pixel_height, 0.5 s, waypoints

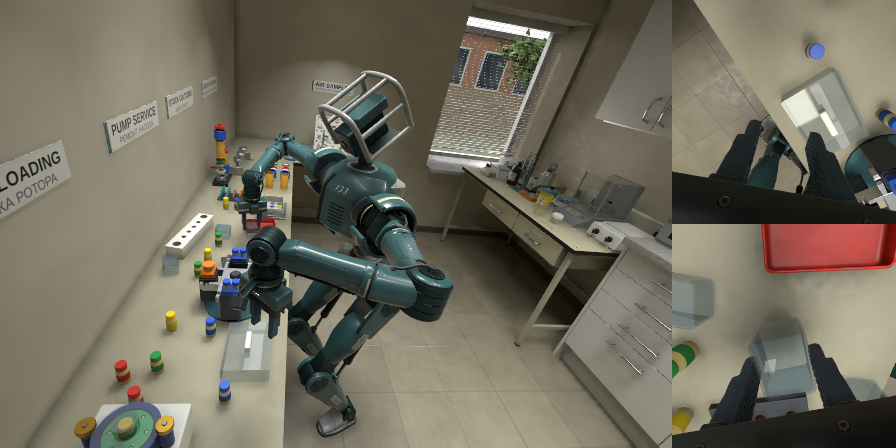R -252 683 1148, 1 100 0, 89 -1 46, 46. L -80 548 509, 1 100 1, -79 0 61, 44. Base. Camera 762, 7 48 88, 99 -14 0

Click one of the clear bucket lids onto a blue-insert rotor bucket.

R250203191501484500492 L263324214500500500500 B500500500
